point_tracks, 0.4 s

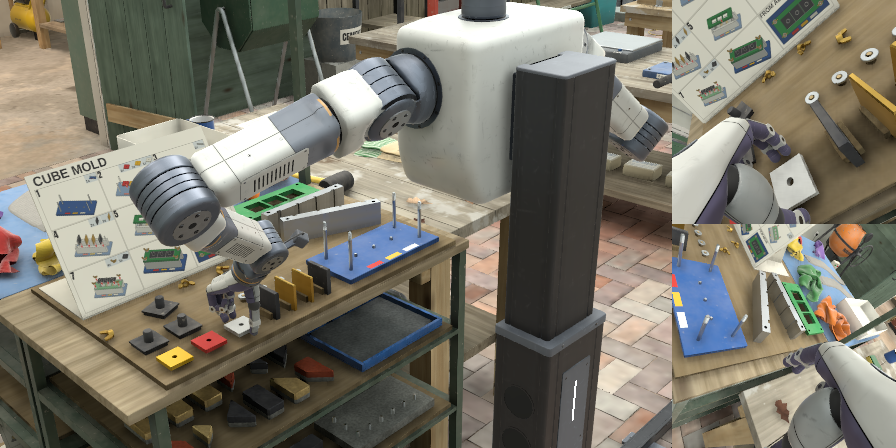R 302 -192 1995, 4 91 41, -99 0 11, 96, tips 15 -11 123, 23 106 124, 6 106 125, -10 40 66, -21 39 59. L -180 183 1625, 3 91 41, 69 28 -67, 60, tips 15 -9 124, 24 -84 125, 6 -85 125, -10 -40 66, -21 -39 59. Base. Camera 861, -4 -91 -41
0: (466.4, 89.7, 1.946)
1: (490.7, 140.0, 1.989)
2: (440.1, 140.3, 2.002)
3: (0.015, -0.011, 0.123)
4: (0.023, 0.106, 0.124)
5: (0.006, 0.106, 0.125)
6: (-0.010, 0.040, 0.066)
7: (-0.021, 0.039, 0.059)
10: (234.5, 263.2, 1.575)
11: (253.0, 327.5, 1.598)
12: (226.9, 312.6, 1.651)
13: (0.015, -0.009, 0.124)
14: (0.024, -0.084, 0.125)
15: (0.006, -0.085, 0.125)
16: (-0.010, -0.040, 0.066)
17: (-0.021, -0.039, 0.059)
base: (0.000, 0.000, 0.000)

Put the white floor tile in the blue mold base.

0: (466.4, 89.6, 1.946)
1: (490.7, 140.0, 1.989)
2: (440.1, 140.3, 2.002)
3: (0.015, -0.012, 0.123)
5: (0.006, 0.105, 0.125)
10: (234.7, 263.8, 1.576)
11: (251.7, 327.1, 1.602)
12: (228.6, 313.9, 1.649)
13: (0.015, -0.014, 0.124)
14: (0.024, -0.079, 0.125)
15: (0.006, -0.080, 0.125)
